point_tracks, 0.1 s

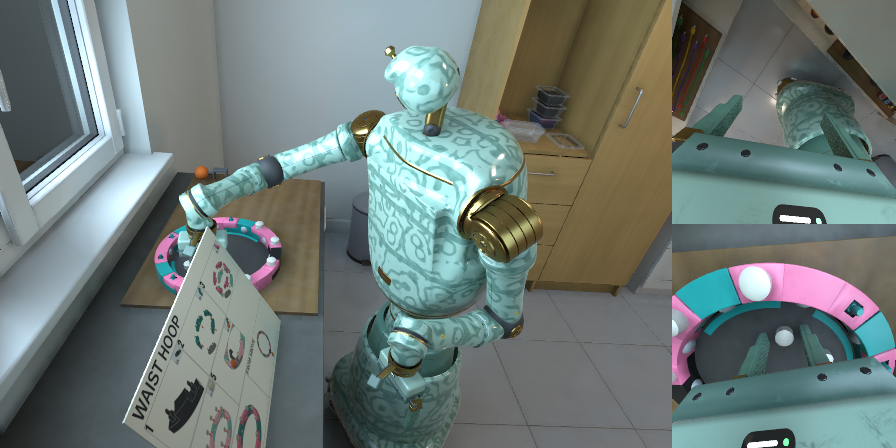R -331 128 1074, -9 84 54, -98 3 -20, 44. L 132 400 955, -8 83 55, -45 -52 73, 110. Base. Camera 1533, 8 -83 -54
0: (201.7, 234.2, 1.010)
1: (218.5, 272.2, 1.081)
2: (192.6, 273.5, 1.068)
10: (401.7, 364.6, 0.889)
11: (378.0, 376.3, 1.002)
12: (409.3, 423.6, 0.908)
base: (0.000, 0.000, 0.000)

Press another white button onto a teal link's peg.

0: (201.5, 234.4, 1.010)
1: (218.3, 272.3, 1.081)
2: (192.4, 273.6, 1.068)
